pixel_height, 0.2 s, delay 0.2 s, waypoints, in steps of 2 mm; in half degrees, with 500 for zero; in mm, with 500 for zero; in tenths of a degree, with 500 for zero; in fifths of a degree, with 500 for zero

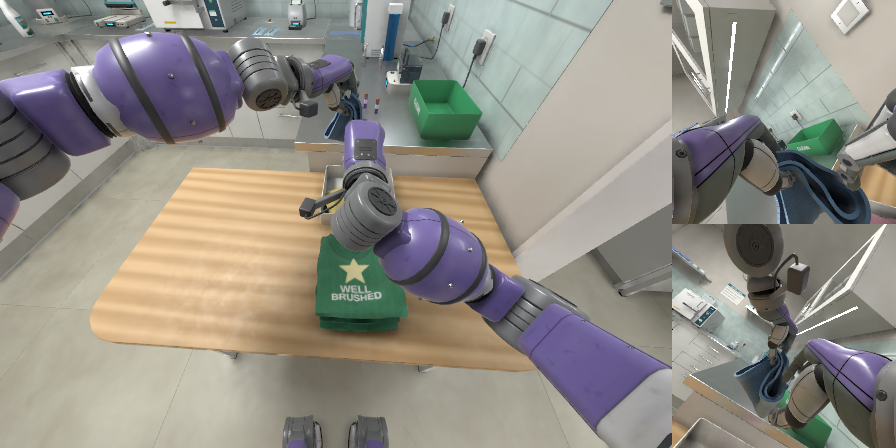R 40 263 399, 7 64 76, 5 -77 64, 28, tips 15 18 125, 15 76 125, 7 44 74, -10 40 66. L 31 224 507, 39 82 42, -56 57 -60, 1, tips 16 -35 124, 16 -57 124, 7 -45 63, -10 -43 55. Base. Head 0 52. Camera 1309, 0 78 62, 100 0 0

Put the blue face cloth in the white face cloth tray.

R355149521499498500496t500505500i501497500m500500499r500500500 L349105542500500500499t500489496i502511496m500500500r500500500 B500500500
